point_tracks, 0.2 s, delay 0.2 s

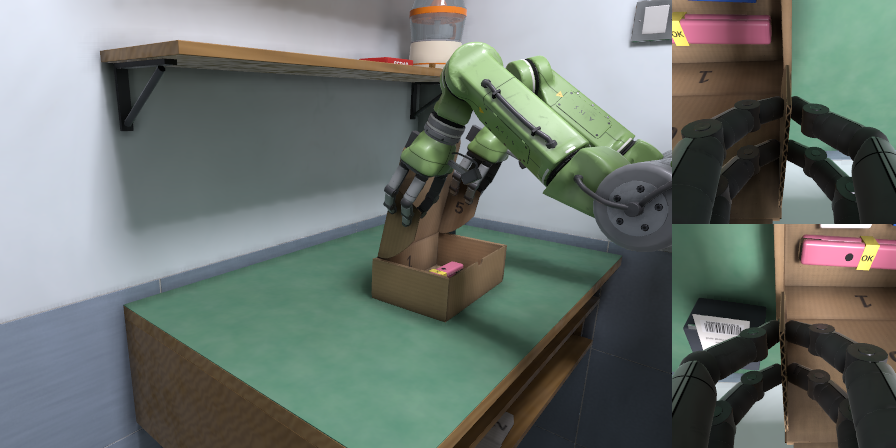R 272 -64 995, -33 80 50, -62 21 -76, 0, tips 19 -6 146, 18 7 145, -18 8 146, -18 -6 145. L 118 -20 823, -33 80 50, -69 16 -71, 0, tips 18 7 146, 18 -6 145, -18 -8 146, -18 5 145. Base. Camera 366, 1 -97 -26
0: (491.5, 142.5, 0.935)
1: (465.4, 192.0, 1.003)
2: (461.5, 193.5, 0.988)
3: (0.019, -0.006, 0.146)
4: (0.018, 0.007, 0.145)
5: (-0.018, 0.008, 0.146)
6: (-0.018, -0.006, 0.145)
10: (431.5, 151.6, 0.763)
11: (398.7, 212.5, 0.816)
12: (405.3, 210.9, 0.830)
13: (0.018, 0.007, 0.146)
14: (0.018, -0.006, 0.145)
15: (-0.018, -0.008, 0.146)
16: (-0.018, 0.005, 0.145)
base: (0.000, 0.000, 0.000)

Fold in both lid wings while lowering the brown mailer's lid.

0: (522.0, 176.9, 0.898)
1: (478.0, 210.1, 0.984)
2: (473.0, 210.9, 0.971)
3: (0.019, 0.009, 0.138)
4: (0.018, -0.012, 0.135)
5: (-0.018, -0.014, 0.134)
6: (-0.018, 0.012, 0.135)
10: (472.3, 193.3, 0.742)
11: (416.9, 234.0, 0.808)
12: (422.0, 230.8, 0.823)
13: (0.018, -0.009, 0.138)
14: (0.018, 0.014, 0.134)
15: (-0.018, 0.013, 0.135)
16: (-0.018, -0.015, 0.134)
